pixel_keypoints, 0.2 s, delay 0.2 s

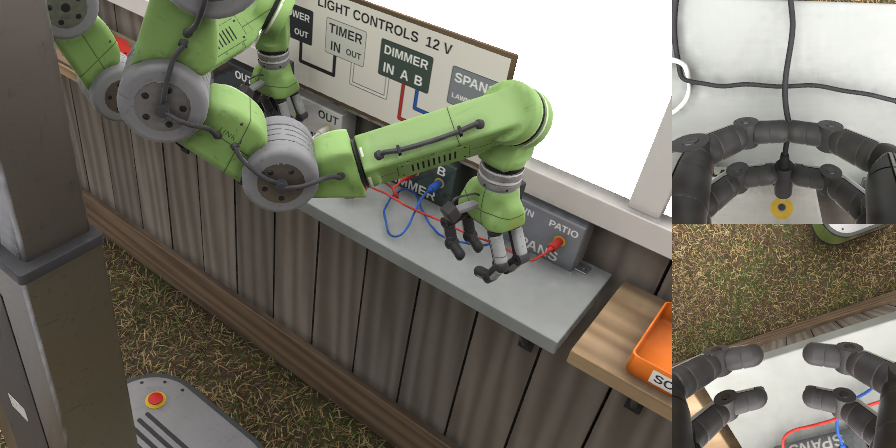R 212 60 1042, -7 79 61, -54 -54 64, 26, tips 18 -21 131, 18 21 131, -18 21 131, -18 -21 131. L -119 -192 1411, -1 75 66, -77 -43 47, 0, tips 18 7 129, 18 -3 129, -18 -12 129, -18 12 129. Base. Camera 760, 7 -79 -61

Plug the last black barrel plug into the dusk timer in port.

R656461500649570501630546499t500500500i500500500m500500501r500500500 L446275510444351509452356509t500486489i500522481m500523483r500477483
